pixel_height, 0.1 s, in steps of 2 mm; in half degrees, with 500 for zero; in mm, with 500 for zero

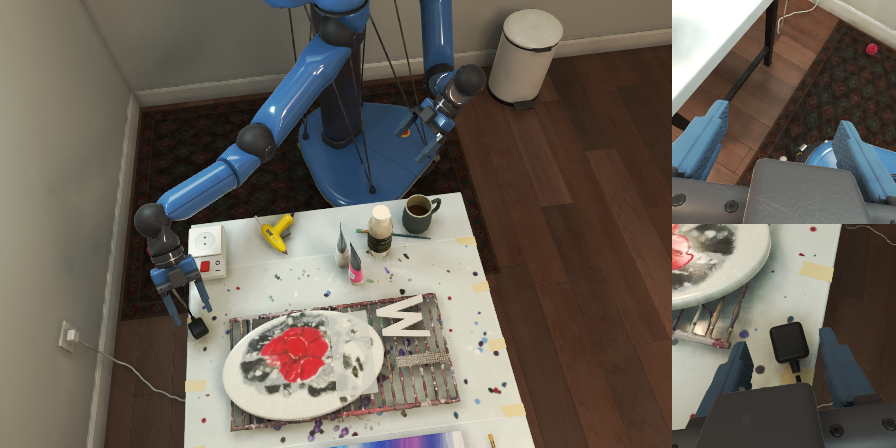R -371 1073 407, 28 68 -68, -88 -10 -46, 61. L 148 1086 874, -64 67 -36, -49 0 87, 94. Camera 1886, -4 86 50, 100 5 0

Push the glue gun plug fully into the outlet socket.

R193315403 L409144400
